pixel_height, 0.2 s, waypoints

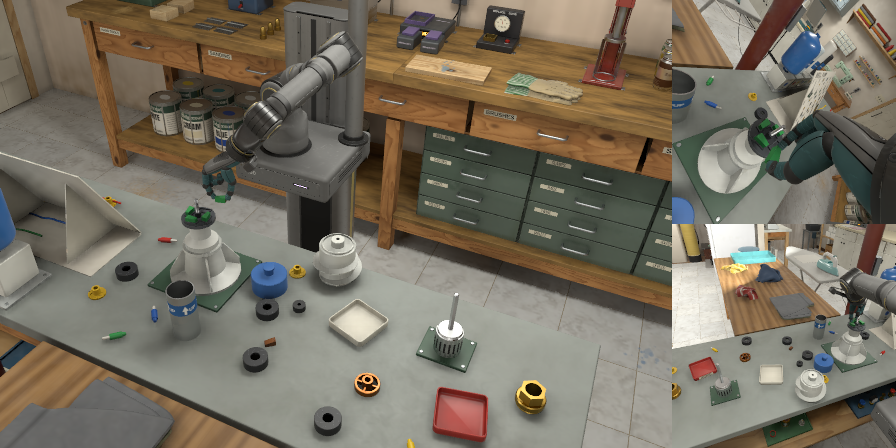R -246 779 1153, 1 100 0, -99 1 15, 11, tips 13 22 104, 13 54 105, 6 38 52. Base. Camera 1014, 1 60 80, 100 -2 0

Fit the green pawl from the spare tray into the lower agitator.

R201193226500533501489t501510498i502491497m500500500
